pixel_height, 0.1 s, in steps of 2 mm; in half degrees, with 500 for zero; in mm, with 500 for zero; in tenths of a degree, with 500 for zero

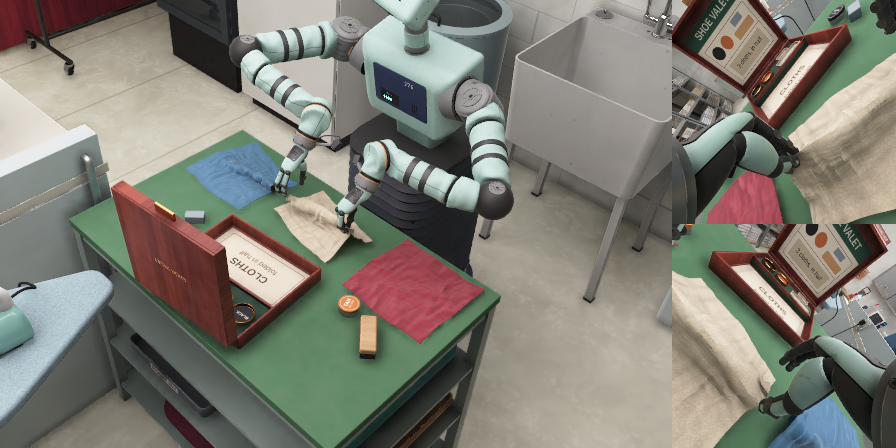R -69 1228 1503, 0 100 0, -71 0 -71, 52, tips 12 7 105, 18 71 106, 3 72 105. L 72 1230 1356, 0 100 0, 71 0 70, 0, tips 14 -31 104, 20 -41 105, 4 -45 105. Base. Camera 2100, 3 67 74, 100 -4 0

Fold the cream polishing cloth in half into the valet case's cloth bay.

R293185436500500500501t500501500i500501500m500500500 L345225435t500484494i496512495m500505498 B500500500
